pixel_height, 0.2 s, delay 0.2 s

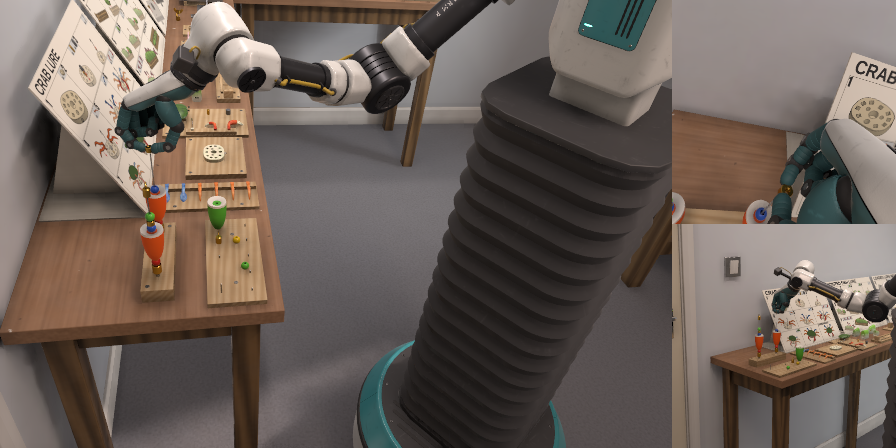R -249 498 762, -4 97 -25, -99 0 15, 1, tips 17 34 106, 19 57 108, 6 44 66, -10 41 60, -21 40 54. Base. Camera 691, 6 62 78, 100 -10 0

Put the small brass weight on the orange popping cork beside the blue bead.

R148159182500500500499t500502499i501496498m500500500r500500500l500500500 B500500500
